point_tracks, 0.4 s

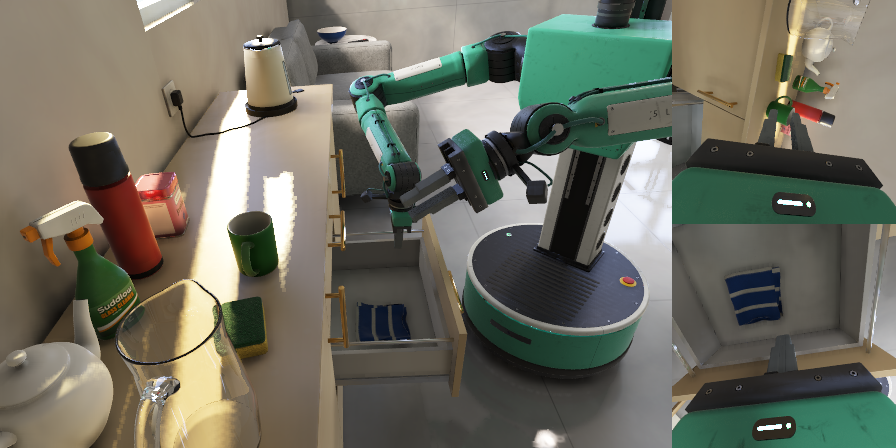R 172 54 1225, 2 83 56, 1 -56 83, 0. L 115 -27 655, -84 51 16, -50 -66 -55, 20. Camera 1318, -7 -82 -56
0: (399.8, 205.5, 1.158)
1: (397.5, 244.5, 1.216)
2: (396.7, 240.2, 1.233)
10: (485.2, 161.8, 0.636)
11: (406.9, 195.5, 0.643)
12: (417.9, 214.1, 0.666)

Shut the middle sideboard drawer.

0: (442.3, 194.1, 1.142)
1: (432.1, 233.8, 1.201)
2: (430.8, 229.6, 1.218)
10: (485.1, 162.0, 0.636)
11: (406.9, 195.7, 0.644)
12: (417.9, 214.3, 0.666)
